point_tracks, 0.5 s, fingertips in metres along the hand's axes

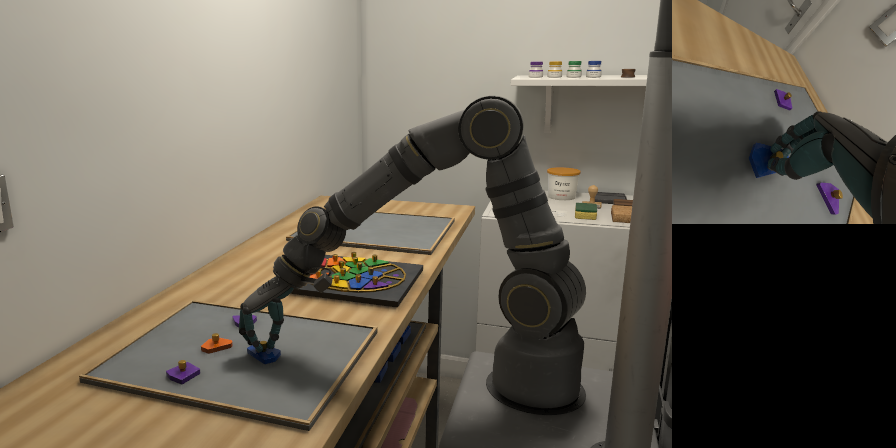R -122 199 1042, 2 96 28, -99 6 -15, 7, tips 13 28 105, 20 47 106, 5 48 106. Base. Camera 512, -2 -96 -28
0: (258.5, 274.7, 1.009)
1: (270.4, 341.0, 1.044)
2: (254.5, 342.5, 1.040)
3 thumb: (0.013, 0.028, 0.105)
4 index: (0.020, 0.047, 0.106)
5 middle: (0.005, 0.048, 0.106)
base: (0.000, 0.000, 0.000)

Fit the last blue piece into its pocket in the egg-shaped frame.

0: (259.5, 258.7, 1.005)
1: (269.4, 326.0, 1.039)
2: (257.4, 327.0, 1.037)
3 thumb: (0.014, 0.039, 0.102)
4 index: (0.019, 0.044, 0.104)
5 middle: (0.005, 0.044, 0.104)
